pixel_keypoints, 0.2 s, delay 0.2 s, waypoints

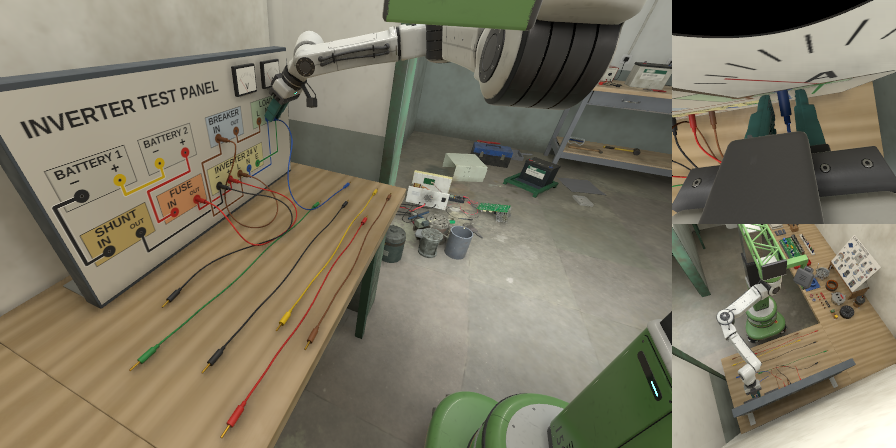R -195 -339 939, -56 52 65, 41 -50 76, 24. Base. Camera 518, 5 -82 -57

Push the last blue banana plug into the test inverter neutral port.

R460278480436329478446324486 B500500500
